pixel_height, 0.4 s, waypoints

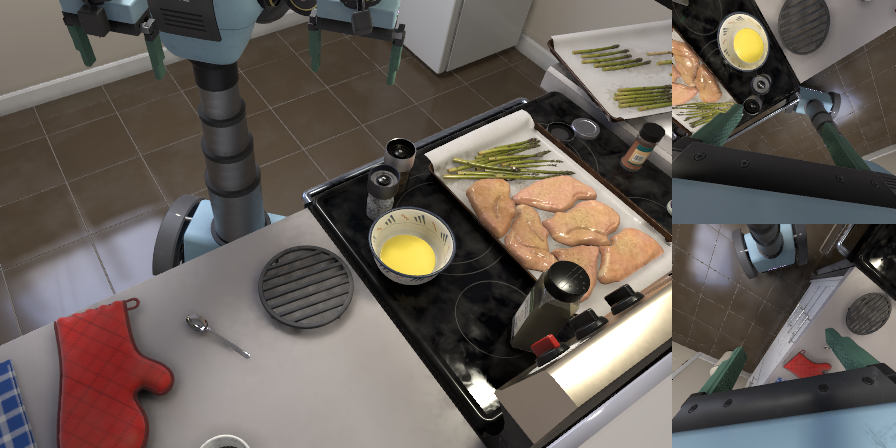R -315 541 722, 0 100 0, 97 0 -23, 110. L 50 522 705, 0 100 0, -97 0 23, 110. Camera 890, 3 79 61, 100 -4 0

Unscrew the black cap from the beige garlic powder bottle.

L356069368499498502500
